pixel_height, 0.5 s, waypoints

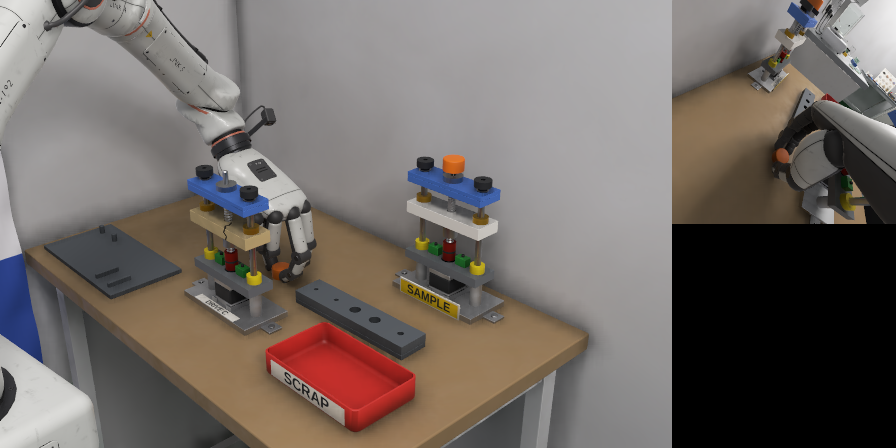R -96 630 1198, 0 100 0, 72 0 -70, 22, tips 20 46 176, 33 88 178, 9 90 178, -15 61 80, -31 59 72. Base. Camera 651, 0 42 91, 100 1 0

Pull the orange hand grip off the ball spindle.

R280264020500500500509t500493500i500506500m499505500r500500501l500499501 B500500500
